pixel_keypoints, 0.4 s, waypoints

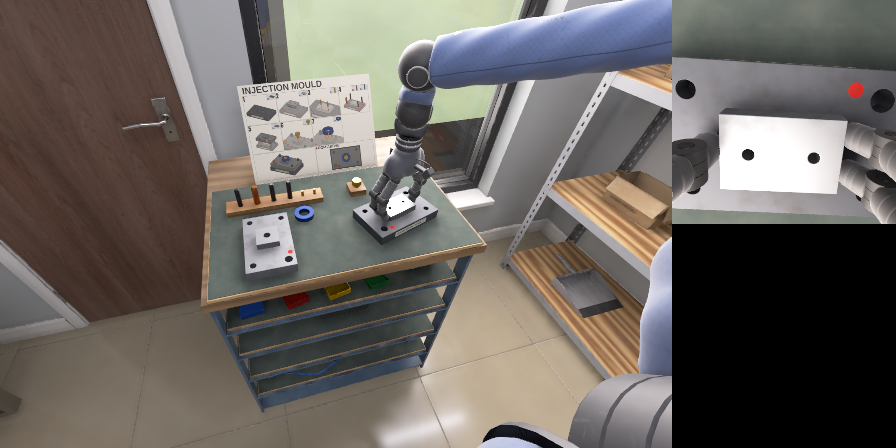R 166 -54 862, -1 73 69, -84 37 -40, 85, tips 0 -56 176, 15 52 178, -15 52 178. Camera 618, 0 -72 -69

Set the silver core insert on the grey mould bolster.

R567407487576452492542475485t500493500i500510500m500509500
